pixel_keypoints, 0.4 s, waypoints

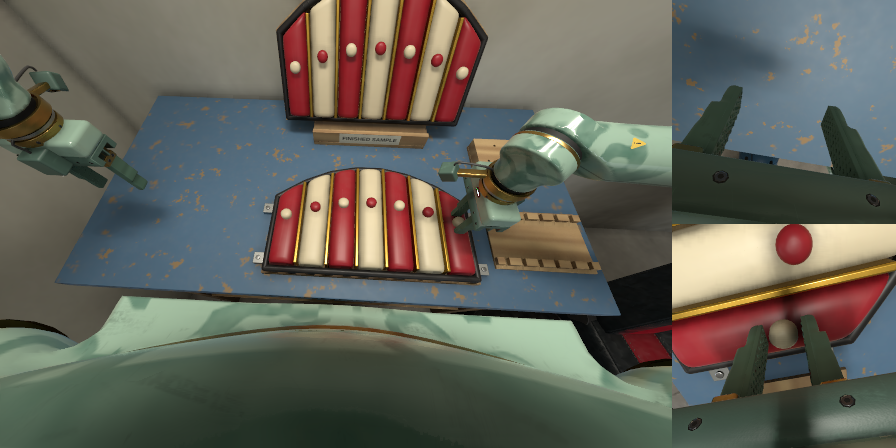R 258 -7 466, -1 41 91, 6 -91 41, 29. L -404 -80 415, 0 40 91, 100 5 -2, 68. Base. Head 3 66. Camera 472, 0 -41 -91

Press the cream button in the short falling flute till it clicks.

R666438457628506468624473468 L206359504306436502260433502 B500500500
